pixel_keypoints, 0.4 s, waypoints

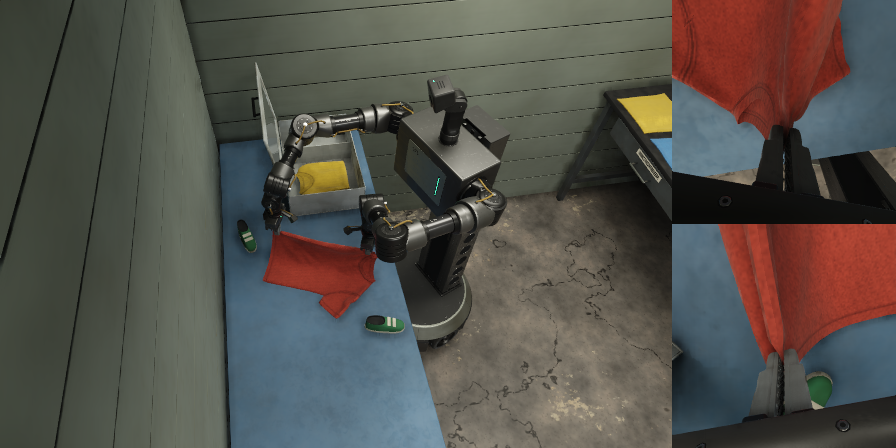R -237 29 2051, -1 61 79, -25 77 -59, 4. L 127 104 1993, 0 60 80, 25 -77 58, 4. Base. Camera 1772, 0 -60 -80

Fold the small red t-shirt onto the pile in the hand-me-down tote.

R439468478442495477441498481 L534506468533532468531537471 B500500500
